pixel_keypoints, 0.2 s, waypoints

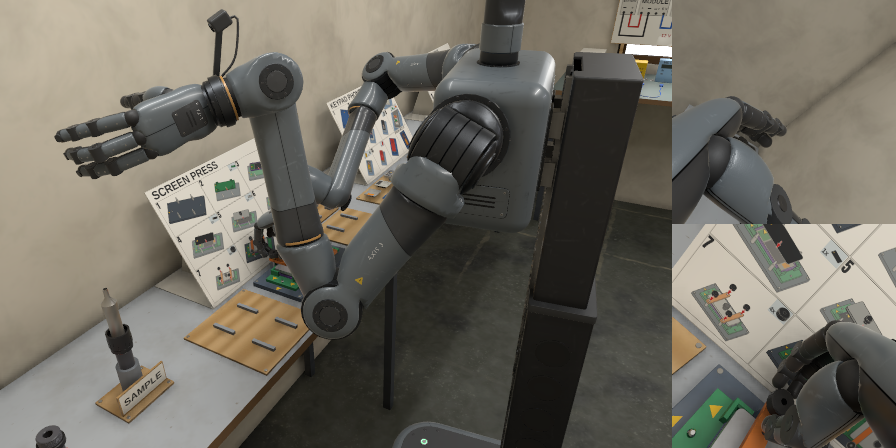R -153 69 1297, 3 87 49, -92 -17 36, 27, tips 17 25 124, 25 68 125, 6 68 125, -13 40 64. L -295 -129 665, -93 2 36, 28 -60 75, 96, tips 17 13 122, 29 -106 123, 6 -107 125, -18 -107 121. Base. Camera 1545, -3 -88 -48

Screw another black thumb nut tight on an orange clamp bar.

R433475501445539507429541493t500500500i500500500m500499500r500500502 L345333500293317500238380500 B500500500
